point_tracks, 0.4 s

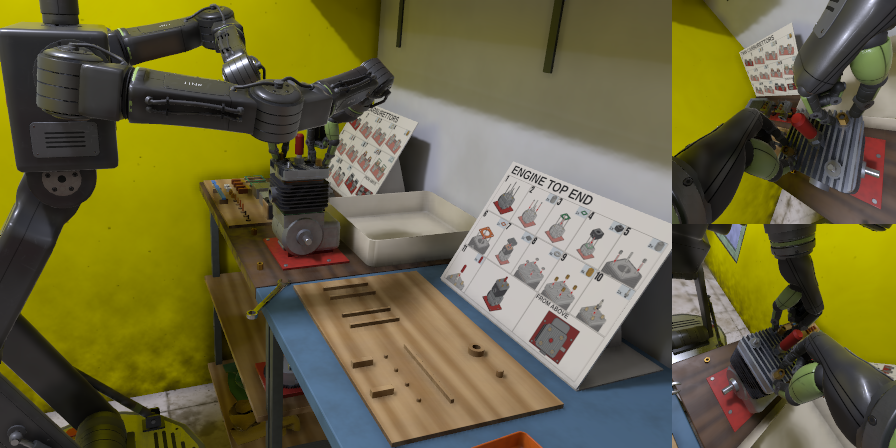R -36 -147 1297, -13 93 35, -76 -31 56, 8, tips 15 31 124, 15 64 126, 6 43 74, -10 40 66, -21 39 60. L -130 -163 1334, 3 92 39, -41 37 -83, 8, tips 15 -30 124, 15 -64 126, 7 -43 74, -10 -40 66, -21 -40 59. Base. Camera 559, 4 -94 -35
0: (325.6, 104.4, 1.255)
1: (323.9, 159.3, 1.289)
2: (314.6, 156.2, 1.304)
3: (0.015, 0.031, 0.124)
4: (0.015, 0.064, 0.126)
5: (0.006, 0.043, 0.074)
6: (-0.010, 0.040, 0.066)
7: (-0.021, 0.039, 0.060)
10: (275.1, 100.7, 1.288)
11: (275.9, 154.3, 1.322)
12: (281.9, 151.1, 1.346)
13: (0.015, -0.030, 0.124)
14: (0.015, -0.064, 0.126)
15: (0.007, -0.043, 0.074)
16: (-0.010, -0.040, 0.066)
17: (-0.021, -0.040, 0.059)
base: (0.000, 0.000, 0.000)

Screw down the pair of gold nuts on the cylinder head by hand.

0: (325.2, 104.9, 1.251)
1: (322.3, 160.0, 1.285)
2: (316.7, 156.3, 1.307)
7: (-0.021, 0.039, 0.059)
10: (275.1, 100.1, 1.292)
11: (274.0, 153.6, 1.326)
12: (284.1, 151.4, 1.343)
15: (0.006, -0.044, 0.074)
16: (-0.010, -0.040, 0.065)
